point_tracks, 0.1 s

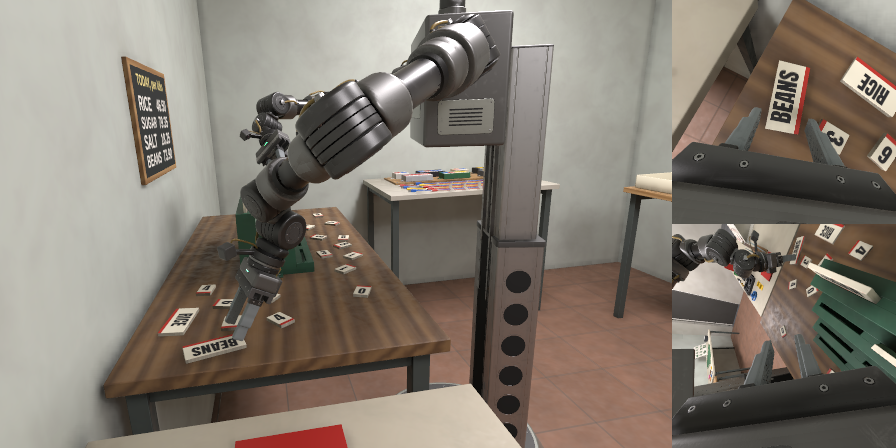R -164 -153 1174, 26 74 -62, -67 61 44, 30. L -192 193 785, -42 91 2, -42 -21 88, 62. Base. Camera 419, -4 -97 -25
0: (270.6, 143.5, 1.249)
1: (282.8, 163.6, 1.163)
2: (272.3, 175.1, 1.185)
10: (260.9, 267.2, 0.783)
11: (230.5, 315.3, 0.821)
12: (239.5, 333.7, 0.749)
base: (0.000, 0.000, 0.000)

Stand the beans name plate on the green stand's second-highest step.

0: (270.6, 143.6, 1.249)
1: (282.8, 163.6, 1.164)
2: (272.2, 175.1, 1.185)
10: (261.1, 267.7, 0.783)
11: (230.8, 315.7, 0.821)
12: (239.7, 334.2, 0.750)
